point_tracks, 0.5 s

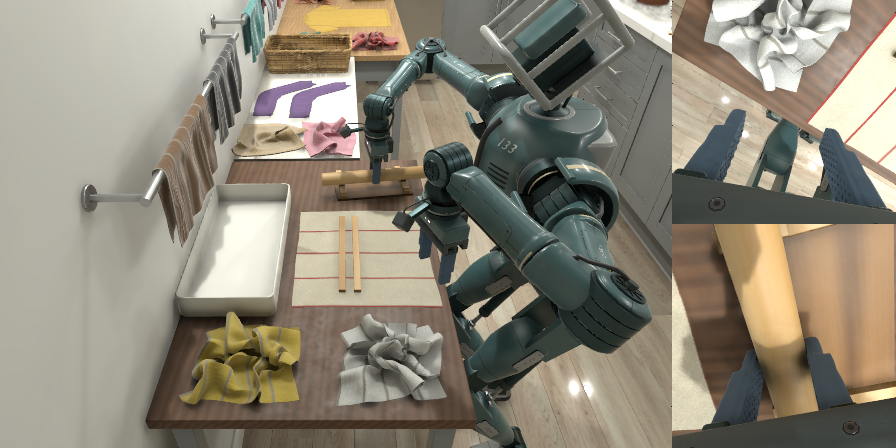R 110 -138 1435, 1 79 61, -11 -60 79, 35. L 178 73 918, 2 80 60, -34 -56 76, 63. Base. Camera 819, -2 -80 -61
0: (375.5, 136.3, 1.362)
1: (375.4, 179.5, 1.413)
2: (372.1, 169.3, 1.457)
10: (440.6, 209.6, 0.845)
11: (422.8, 249.7, 0.949)
12: (444.8, 278.2, 0.886)
base: (0.000, 0.000, 0.000)

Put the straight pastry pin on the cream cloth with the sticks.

0: (374.3, 126.8, 1.308)
1: (372.2, 168.7, 1.373)
2: (372.7, 165.0, 1.388)
10: (440.7, 209.6, 0.845)
11: (422.8, 249.7, 0.949)
12: (444.9, 278.2, 0.886)
